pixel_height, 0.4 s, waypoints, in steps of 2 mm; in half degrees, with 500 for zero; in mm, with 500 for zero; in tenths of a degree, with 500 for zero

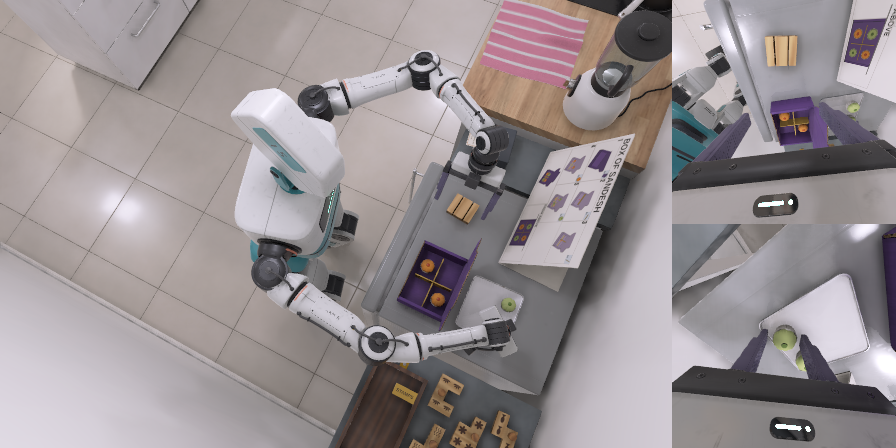R 354 1513 122, 29 95 12, -39 0 92, 60. L 235 1337 454, -16 94 -30, 89 1 -46, 128. Base. Camera 2388, -9 95 29, 100 9 0

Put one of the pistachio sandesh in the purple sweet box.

R501327440500500500479 B500500500
